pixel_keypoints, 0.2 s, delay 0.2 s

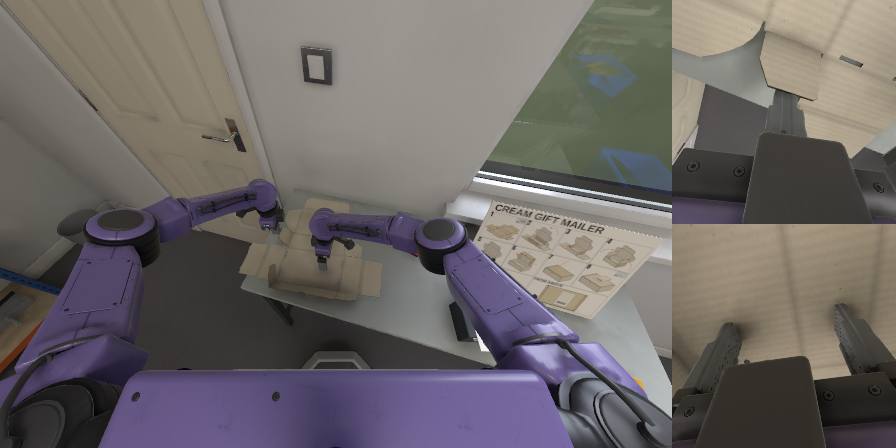R -37 116 840, 0 57 82, 18 -81 57, 94. L -225 25 844, -1 57 82, -1 82 -57, 0. Base. Head 0 55. Camera 768, 0 -58 -82

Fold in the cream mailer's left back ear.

R488524514486570510492527516 L452485507457517506459510506 B500500500
